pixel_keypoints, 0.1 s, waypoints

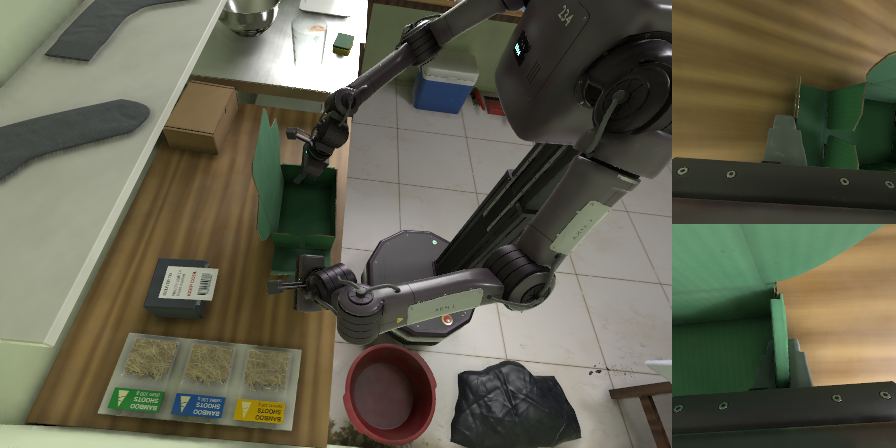R -114 -140 1014, -51 44 74, 2 -85 53, 9. L -99 130 775, -45 10 88, 5 -99 14, 0. Base. Camera 824, 10 -52 -85

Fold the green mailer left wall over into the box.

R480393499461432502462425497 L478541509458540508457557504 B500500500
